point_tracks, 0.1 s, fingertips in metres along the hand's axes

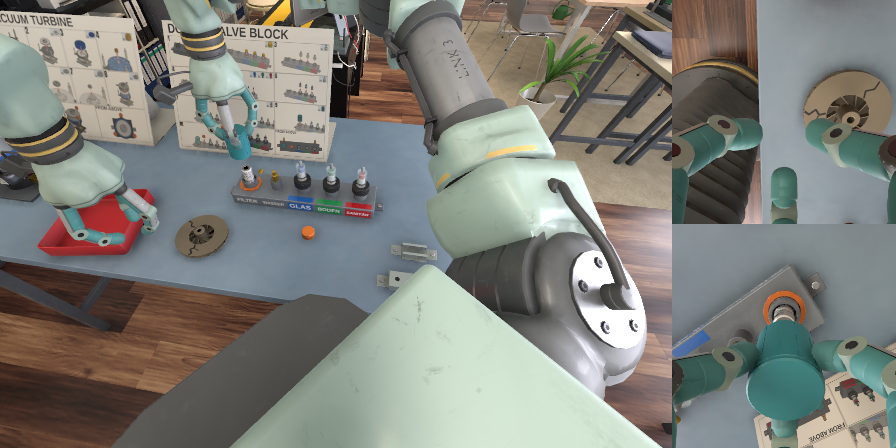R -201 -177 547, 0 62 79, -30 -75 59, 38, tips 0 -26 145, 24 14 145, -24 14 146. L -331 3 444, 0 61 79, -39 -73 57, 32, tips 0 24 146, 20 -12 146, -21 -12 146. Base. Head -41 52. Camera 488, 0 -61 -79
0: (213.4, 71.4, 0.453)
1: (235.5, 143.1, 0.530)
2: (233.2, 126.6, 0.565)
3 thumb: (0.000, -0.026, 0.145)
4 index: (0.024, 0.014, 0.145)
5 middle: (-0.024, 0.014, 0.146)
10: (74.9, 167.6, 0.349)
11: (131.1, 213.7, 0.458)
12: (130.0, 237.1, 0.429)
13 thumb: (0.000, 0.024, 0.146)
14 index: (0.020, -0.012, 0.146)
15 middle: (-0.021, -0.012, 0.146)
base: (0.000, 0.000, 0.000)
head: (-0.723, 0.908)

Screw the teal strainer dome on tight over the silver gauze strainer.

0: (217.0, 81.4, 0.465)
1: (237.8, 147.8, 0.547)
2: (235.9, 135.4, 0.573)
3 thumb: (0.000, -0.008, 0.137)
4 index: (-0.002, 0.002, 0.132)
5 middle: (0.002, 0.002, 0.132)
10: (74.8, 167.7, 0.349)
11: (131.0, 213.8, 0.458)
12: (129.9, 237.1, 0.429)
14 index: (0.021, -0.012, 0.146)
15 middle: (-0.020, -0.011, 0.146)
